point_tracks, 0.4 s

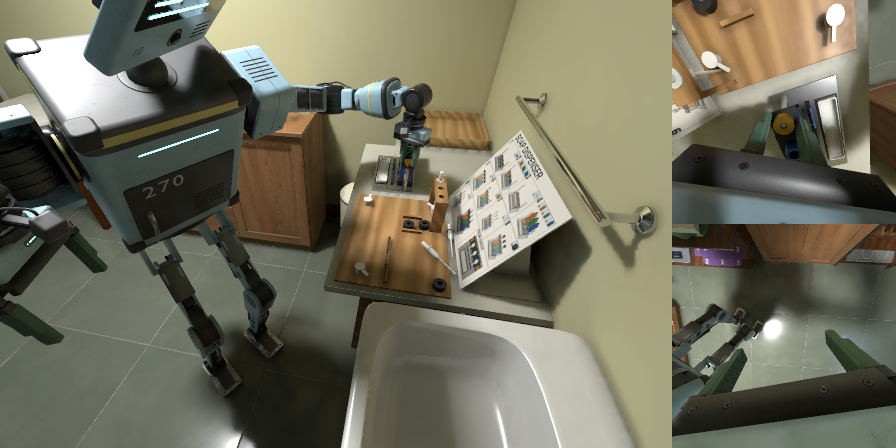R -369 103 445, 17 74 65, 8 64 -76, 110. L 247 -216 1071, 2 76 64, -73 -43 53, 35. Base. Camera 657, -1 -77 -64
0: (1.3, 235.1, 0.367)
1: (96.7, 262.1, 0.495)
2: (45.6, 338.5, 0.396)
10: (412.4, 125.5, 0.994)
11: (400.7, 157.0, 1.086)
12: (414.4, 162.1, 1.057)
base: (0.000, 0.000, 0.000)

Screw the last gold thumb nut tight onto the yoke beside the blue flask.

0: (1.5, 235.2, 0.368)
1: (96.8, 262.1, 0.495)
2: (45.7, 338.5, 0.396)
10: (412.4, 125.4, 0.994)
11: (399.9, 160.1, 1.069)
12: (415.5, 158.7, 1.074)
